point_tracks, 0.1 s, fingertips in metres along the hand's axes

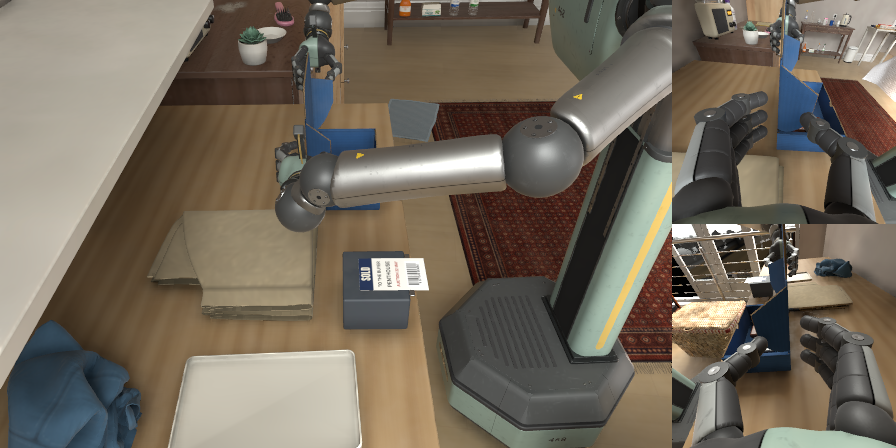R -49 -348 1291, 0 80 -60, -100 1 2, 38, tips 0 -29 145, 23 27 147, 0 27 147, -23 27 146. L -51 -126 1021, 1 -43 90, 100 -1 -2, 38, tips 0 28 145, 23 -27 147, 0 -27 147, -23 -27 146. Base. Camera 721, -1 -77 -64
0: (316.1, 48.4, 1.362)
1: (326.8, 78.5, 1.290)
2: (302.8, 78.7, 1.291)
3 thumb: (0.000, -0.029, 0.145)
4 index: (0.023, 0.027, 0.147)
5 middle: (0.000, 0.027, 0.147)
6 ring: (-0.023, 0.027, 0.146)
10: (304.2, 179.4, 0.913)
11: (323.2, 156.6, 1.020)
12: (293.0, 157.0, 1.021)
13 thumb: (0.000, 0.028, 0.145)
14 index: (0.023, -0.027, 0.147)
15 middle: (0.000, -0.027, 0.147)
16 ring: (-0.023, -0.027, 0.146)
base: (0.000, 0.000, 0.000)

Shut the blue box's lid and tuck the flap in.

0: (315.6, 49.8, 1.360)
1: (326.4, 80.0, 1.287)
2: (302.3, 80.3, 1.288)
10: (303.8, 179.2, 0.917)
11: (322.8, 156.5, 1.025)
12: (292.7, 157.0, 1.026)
